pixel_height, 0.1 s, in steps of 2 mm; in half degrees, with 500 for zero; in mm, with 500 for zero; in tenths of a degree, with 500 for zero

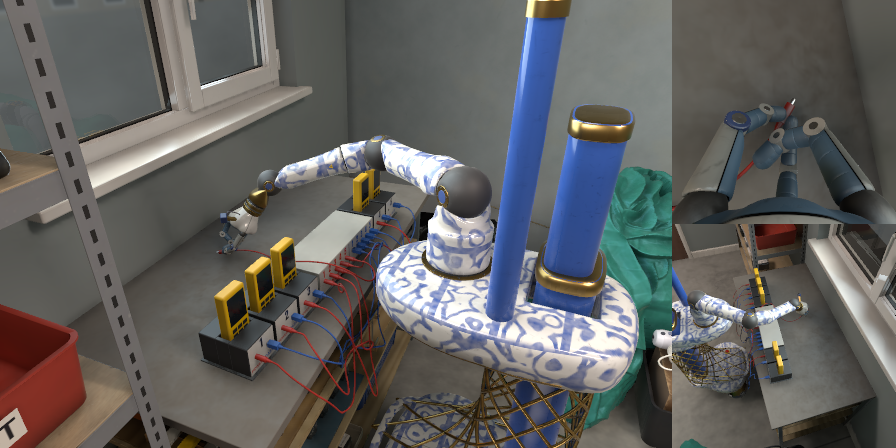R -357 711 1205, -61 79 -10, -31 -12 94, 11, tips 0 -6 143, -18 -10 95, -5 13 147. Base. Camera 1501, -2 47 88, 100 4 0

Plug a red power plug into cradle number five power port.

R225240409500500500502t500517488i500500500m510477489 B500500500
